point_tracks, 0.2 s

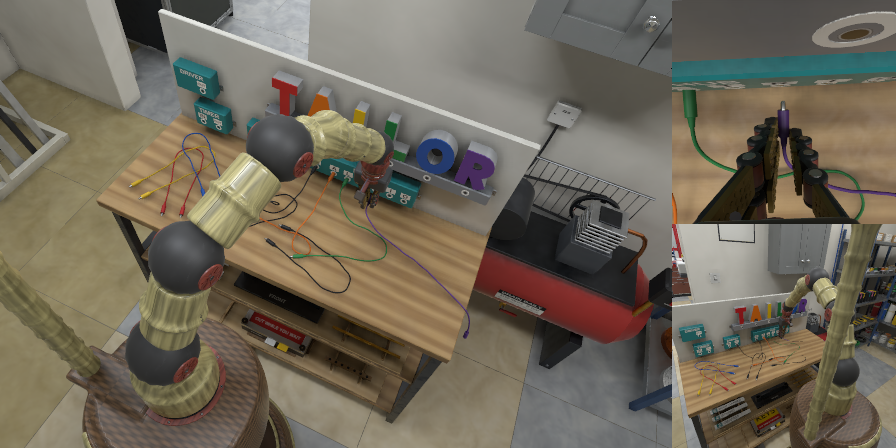R 97 -67 1394, 0 42 91, 91 38 -17, 10. Base. Camera 1164, 9 -57 -82
0: (371.0, 179.9, 1.285)
1: (363.4, 198.4, 1.397)
2: (372.9, 202.3, 1.392)
base: (0.000, 0.000, 0.000)

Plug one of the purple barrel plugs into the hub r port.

0: (371.0, 179.8, 1.285)
1: (364.9, 198.9, 1.396)
2: (371.2, 201.5, 1.393)
